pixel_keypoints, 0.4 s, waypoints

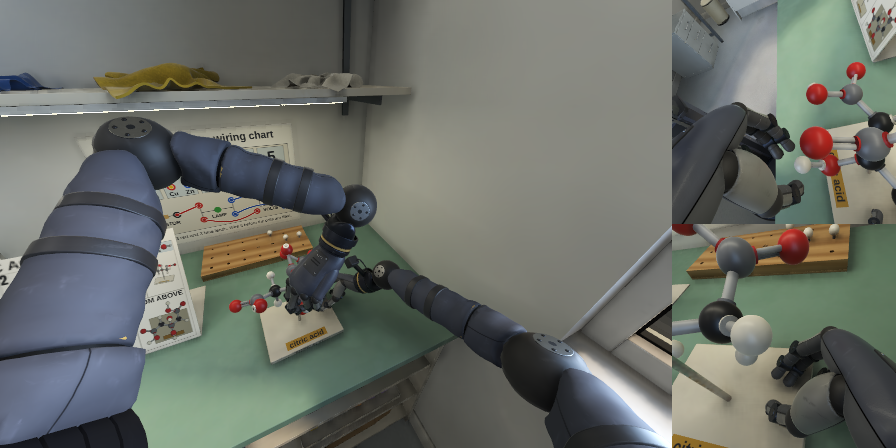R -43 232 662, -64 77 7, -36 -37 85, 22, tips 15 28 124, 24 65 125, 6 65 125, -10 41 66, -22 39 60. L -57 152 470, -3 72 69, 71 -47 52, 31, tips 15 -24 124, 24 -70 125, 6 -70 125, -10 -41 63, -21 -39 59. Base. Head 22 33. Camera 591, 0 -84 -54

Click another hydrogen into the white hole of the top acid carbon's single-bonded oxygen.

R509578514488632504483615517t500500500i500500500m496518506r500500500l500500500 L467529511493555528481590530t500500500i500499500m500499500r500500502l500500500 B500500500 E499500
